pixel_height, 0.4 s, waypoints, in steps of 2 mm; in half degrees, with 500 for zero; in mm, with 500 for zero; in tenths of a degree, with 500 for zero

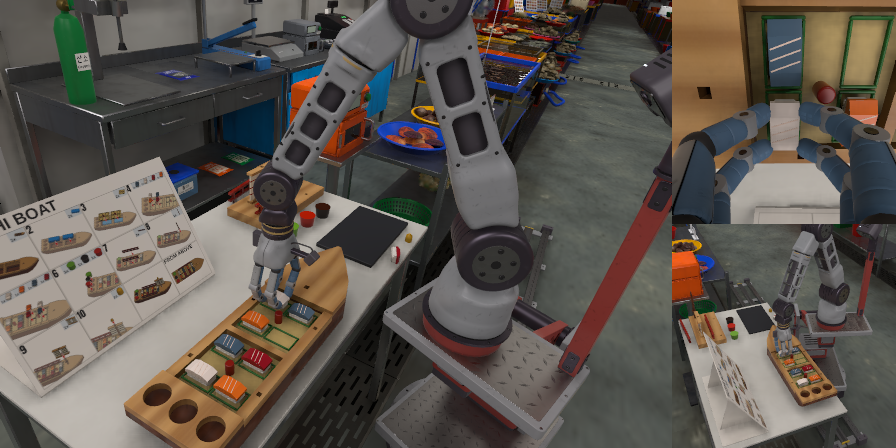R -66 604 697, 0 100 -1, -45 -1 -89, 21, tips 18 -18 146, 18 20 146, -18 19 146, -18 -19 146. Base. Camera 1507, 5 52 85, 100 -10 0

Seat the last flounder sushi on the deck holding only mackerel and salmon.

R275295449500500500506t500497500i500503500m500503500r500497500 B500500500
